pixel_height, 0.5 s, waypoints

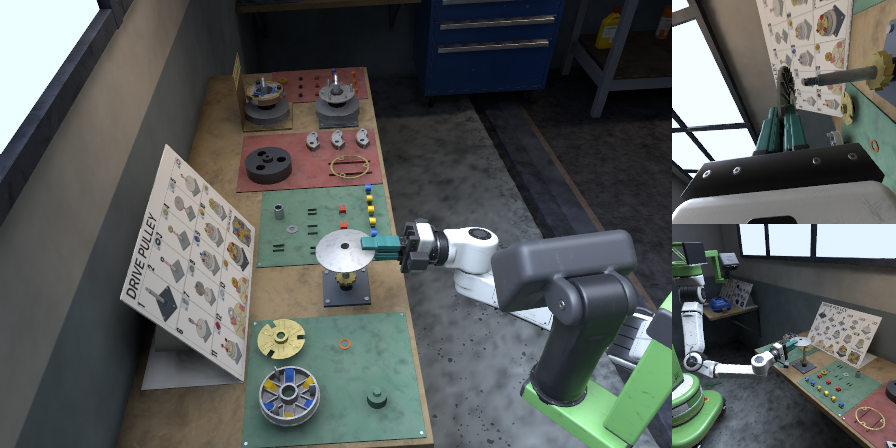R 28 764 752, -99 -15 -9, -15 99 -1, 10. Base. Camera 914, -3 68 73, 100 4 0

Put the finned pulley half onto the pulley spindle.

R363241137499505503490 B500500500
